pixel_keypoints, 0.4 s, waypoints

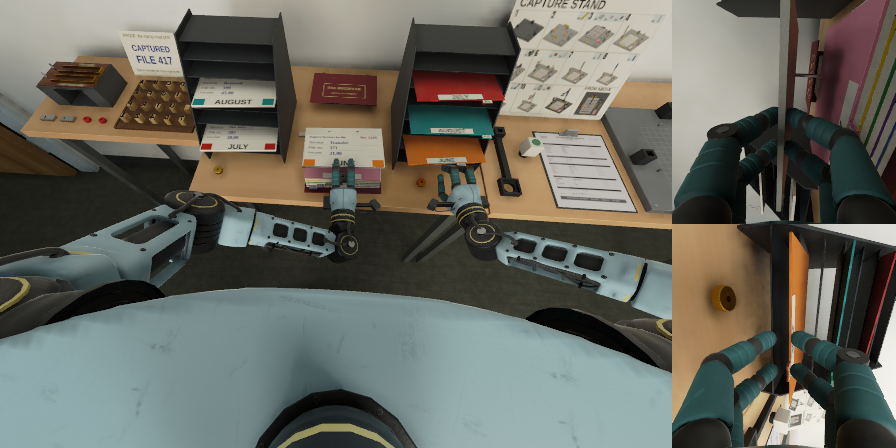R 307 -134 640, -3 -77 63, -1 -63 -77, 13, tips 19 -15 131, 19 14 131, -19 14 131, -19 -15 131. L 20 -153 624, 2 -95 32, 3 32 95, 0, tips 18 7 130, 19 -9 131, -19 -10 131, -19 6 130. Base. Head 4 67. Camera 615, 0 -39 -92

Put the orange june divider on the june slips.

R628471499609433505614415495t500499500i500501499m500500499r500500500 L506475500507416503507410503t500488495i500529481m500529481r500479489 B499500500
